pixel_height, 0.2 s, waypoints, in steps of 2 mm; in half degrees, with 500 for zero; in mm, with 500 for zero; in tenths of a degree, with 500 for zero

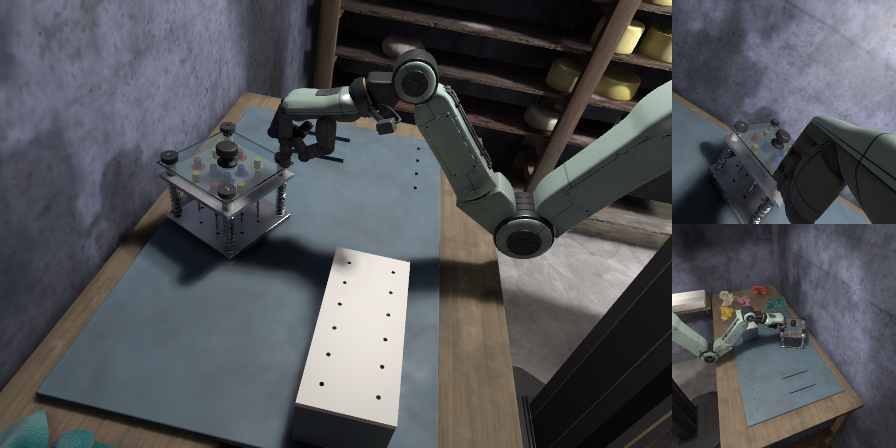R -37 446 675, -34 94 -4, -93 -33 18, 0, tips 27 51 97, 24 53 147, 8 52 90, -14 48 80. Base. Camera 1493, 8 66 75, 99 -12 0

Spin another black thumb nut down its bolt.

R274152523500500500500t500502499i500502500m500500500r500500500 B500500500
